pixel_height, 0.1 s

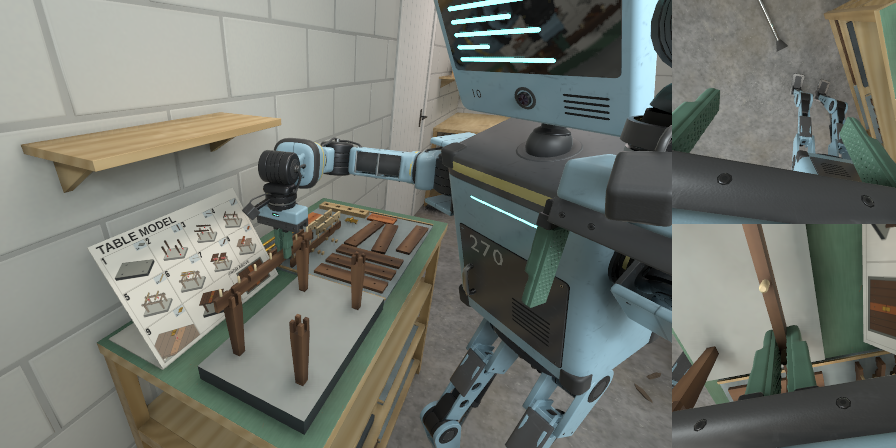R -118 422 730, 0 100 0, -89 0 46, 7. L 201 181 194, 0 100 0, -40 0 92, 110. Base. Camera 621, 1 43 90, 100 -1 0

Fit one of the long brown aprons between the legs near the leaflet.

R283253194500500500493 L608337440 B500500500
